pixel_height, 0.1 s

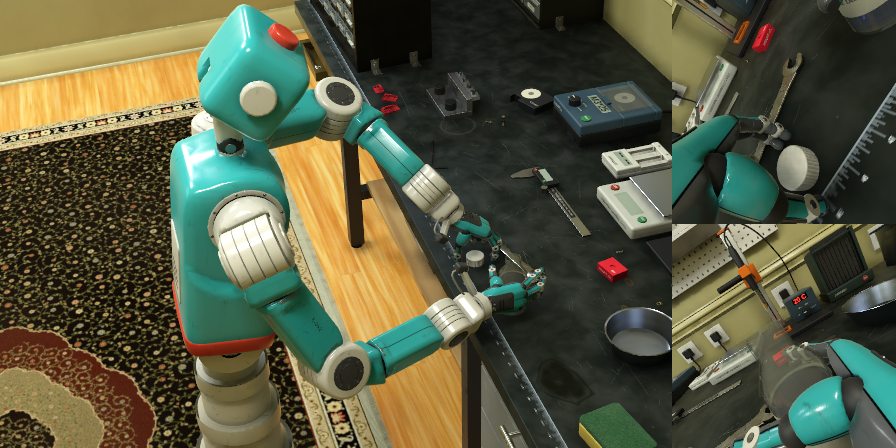R 206 1108 1393, 31 5 95, 95 -4 -31, 63, tips 10 -8 81, 14 69 82, 3 70 83, -8 70 80, -18 69 68. L 152 1155 1496, 0 100 0, -100 0 -8, 48, tips 10 -2 82, 15 -60 83, 4 -60 83, -6 -26 43, -14 -26 39. Camera 1165, -4 58 81, 100 7 0

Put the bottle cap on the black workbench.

R515274057t500499500i500501500m500500500r500500500 L475253017500500500501t500500500i500500500m500499500r500499500l500500501
